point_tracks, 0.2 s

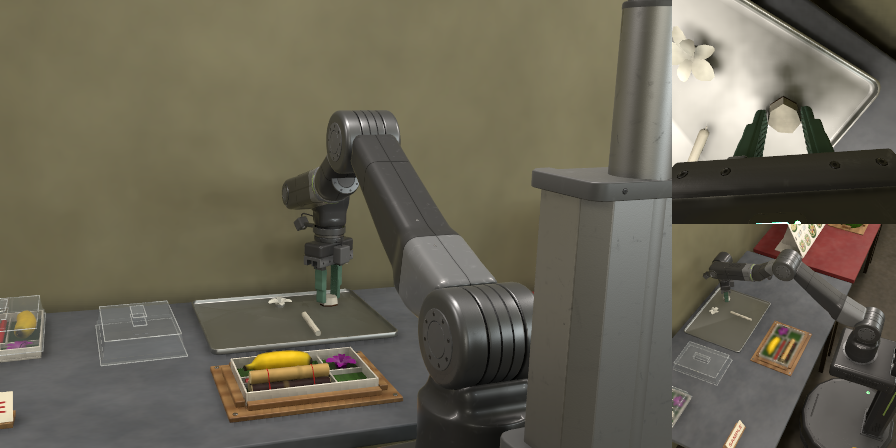R -17 152 1616, -2 98 20, 63 -15 76, 36. Base. Camera 504, 2 -98 -20
0: (328.2, 239.3, 1.592)
1: (318.9, 296.5, 1.594)
2: (335.5, 290.8, 1.637)
base: (0.000, 0.000, 0.000)

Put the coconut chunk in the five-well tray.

0: (327.9, 239.3, 1.591)
1: (319.2, 296.4, 1.595)
2: (334.9, 291.0, 1.635)
